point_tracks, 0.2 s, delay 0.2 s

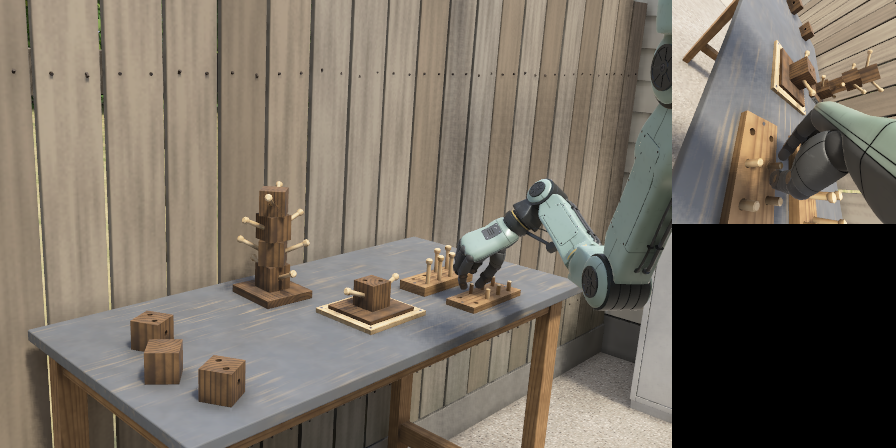R 319 137 1680, -14 77 62, -97 3 -26, 8, tips 20 37 149, 21 76 150, 8 53 90, -13 48 80. Camera 569, 4 -97 -24
0: (485.1, 242.8, 1.606)
1: (476.8, 281.2, 1.684)
2: (465.7, 281.8, 1.677)
3: (0.020, 0.037, 0.149)
4: (0.021, 0.076, 0.150)
5: (0.008, 0.053, 0.090)
6: (-0.013, 0.048, 0.080)

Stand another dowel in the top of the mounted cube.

0: (485.0, 243.4, 1.605)
1: (475.1, 282.0, 1.682)
2: (467.3, 282.4, 1.677)
3: (0.020, 0.043, 0.149)
4: (0.022, 0.068, 0.151)
6: (-0.014, 0.048, 0.080)
